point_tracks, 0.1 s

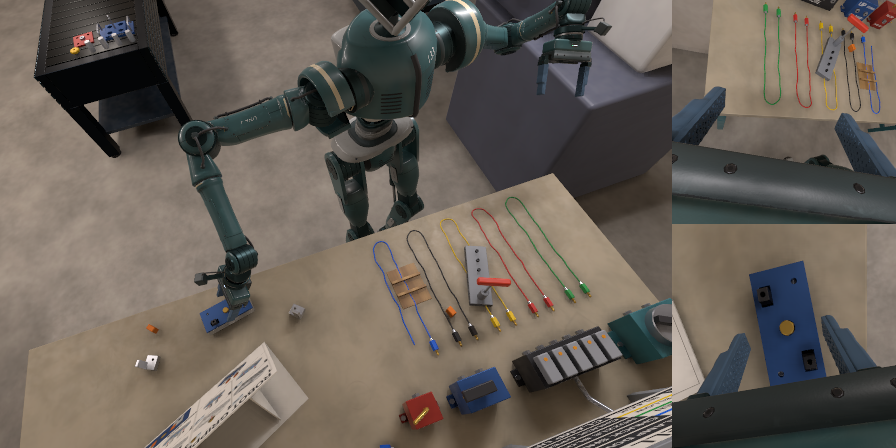R -305 225 1004, -37 67 64, -50 -73 47, 72. L 599 -354 965, -1 97 23, -98 3 -20, 110. Base. Camera 1025, -7 -49 -87
0: (233.6, 279.3, 0.927)
1: (231.1, 318.2, 0.982)
2: (219.4, 290.4, 1.026)
10: (566.8, 41.2, 0.938)
11: (538.6, 89.1, 0.952)
12: (580.3, 91.1, 0.978)
base: (0.000, 0.000, 0.000)

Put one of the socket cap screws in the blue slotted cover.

0: (248.3, 274.3, 0.918)
1: (246.8, 313.4, 0.975)
2: (233.5, 286.1, 1.018)
10: (566.9, 41.3, 0.938)
11: (538.7, 89.2, 0.952)
12: (580.3, 91.2, 0.978)
